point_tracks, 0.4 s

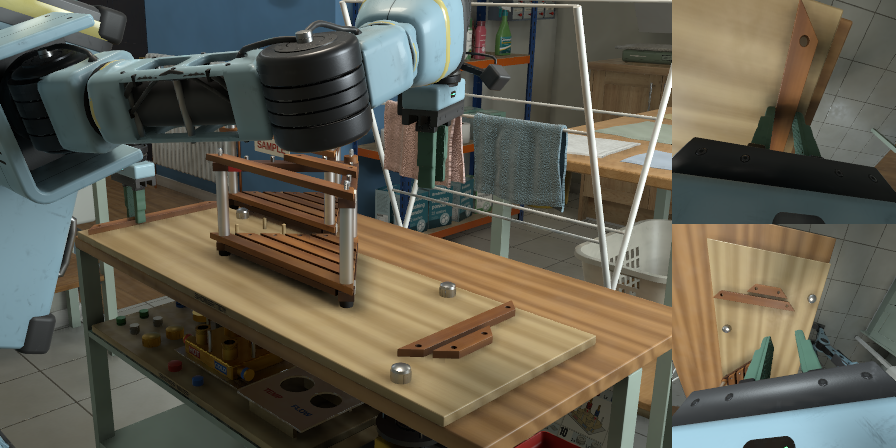R 125 -64 1039, 0 96 29, -43 26 -86, 31. L -429 -18 1711, 1 96 30, -67 -21 71, 26. Base. Camera 510, 0 -96 -29
0: (434.2, 81.3, 1.004)
1: (437.1, 170.0, 1.061)
2: (424.3, 178.3, 1.016)
10: (130.5, 159.8, 1.675)
11: (130.0, 212.3, 1.727)
12: (140.4, 216.7, 1.694)
base: (0.000, 0.000, 0.000)

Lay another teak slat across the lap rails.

0: (434.2, 81.4, 1.004)
1: (437.1, 170.1, 1.061)
2: (424.3, 178.4, 1.016)
10: (129.9, 152.8, 1.671)
11: (132.4, 206.9, 1.714)
12: (137.0, 208.8, 1.699)
